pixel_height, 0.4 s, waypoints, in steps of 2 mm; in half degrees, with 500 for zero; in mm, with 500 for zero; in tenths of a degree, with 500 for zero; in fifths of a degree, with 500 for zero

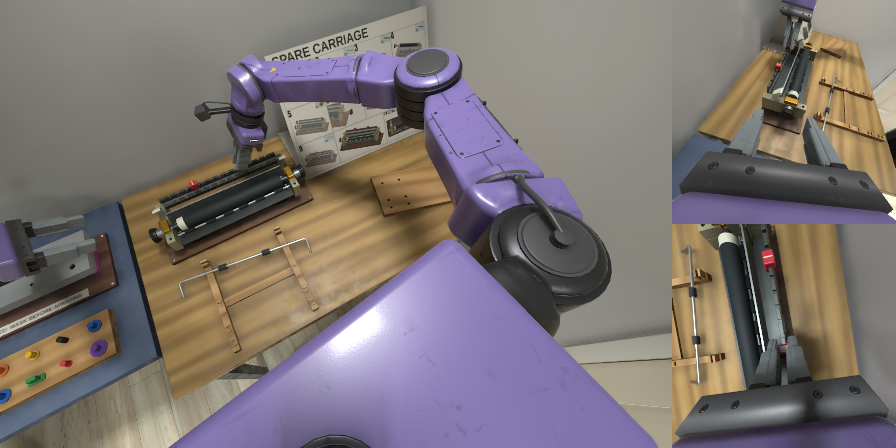R -236 580 472, -34 92 -18, -48 -1 87, 14. L -499 527 251, 67 50 55, 63 1 -78, 56. Base. Head -36 63. Camera 1499, 0 89 46, 100 0 0

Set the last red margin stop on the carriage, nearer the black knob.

R240162457500499499487 L082232485500500500500 B500500500
